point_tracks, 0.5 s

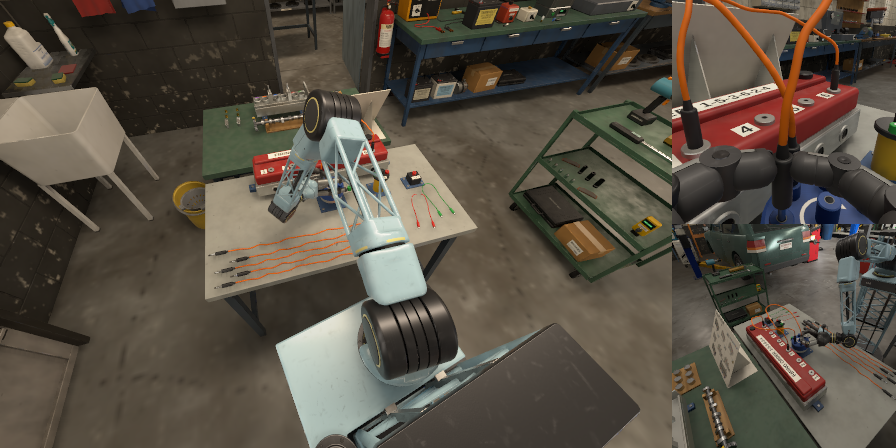R -61 -233 1162, 53 -64 56, 85 45 -29, 7, tips 0 -17 156, 30 126 155, 0 14 159, -30 126 155. Base. Camera 975, 0 -59 -81
0: (305.3, 185.7, 1.095)
1: (318.7, 169.4, 1.166)
2: (323.8, 171.8, 1.158)
3: (0.000, -0.017, 0.156)
4: (0.030, 0.126, 0.155)
5: (0.000, 0.014, 0.159)
6: (-0.030, 0.126, 0.155)
base: (0.000, 0.000, 0.000)

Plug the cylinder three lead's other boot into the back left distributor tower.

0: (306.0, 188.3, 1.108)
1: (319.8, 172.4, 1.178)
2: (323.5, 174.1, 1.172)
3: (0.000, -0.001, 0.146)
4: (0.030, 0.126, 0.156)
5: (0.000, -0.015, 0.141)
6: (-0.030, 0.126, 0.156)
